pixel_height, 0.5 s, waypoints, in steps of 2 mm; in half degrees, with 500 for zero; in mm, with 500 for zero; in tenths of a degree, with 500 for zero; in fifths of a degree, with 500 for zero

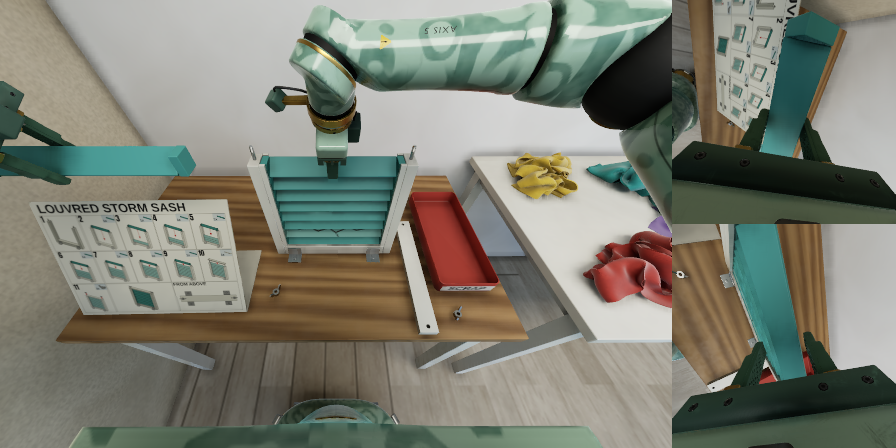R -6 264 391, 0 91 42, 0 -42 91, 53. L -421 203 293, 0 91 42, 0 -42 91, 42. Base. Head 0 50. Camera 1321, 0 77 64, 100 0 0

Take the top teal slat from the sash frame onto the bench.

R332165516501500500500 L060162559500500500490 B500500500 E501500
